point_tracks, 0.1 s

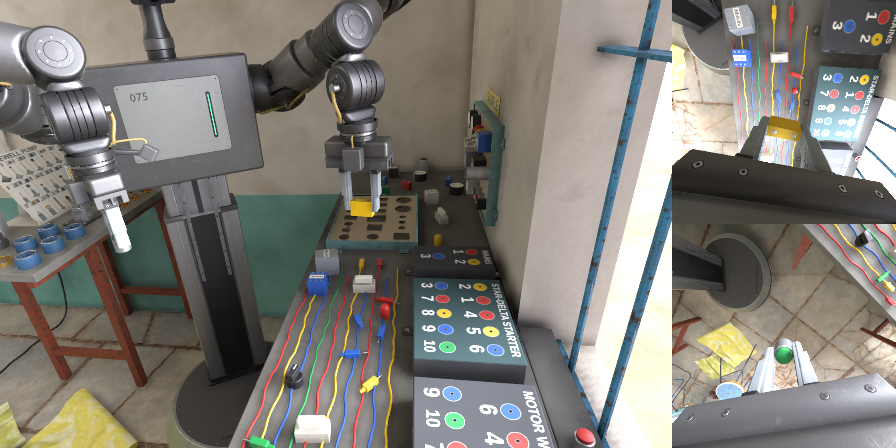R -373 23 696, 8 90 43, 65 28 -71, 24. L 48 -38 745, 8 90 43, 94 8 -34, 41. Base. Camera 555, -8 -90 -43
0: (94.9, 169.4, 0.645)
1: (115.1, 232.4, 0.712)
2: (121.9, 240.1, 0.680)
10: (357.3, 137.7, 0.693)
11: (377.0, 203.2, 0.735)
12: (345.4, 201.2, 0.755)
base: (0.000, 0.000, 0.000)

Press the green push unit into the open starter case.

0: (94.8, 170.4, 0.643)
1: (115.8, 234.2, 0.707)
2: (121.1, 240.3, 0.683)
10: (358.1, 138.7, 0.692)
11: (374.9, 204.1, 0.735)
12: (348.5, 202.3, 0.752)
base: (0.000, 0.000, 0.079)
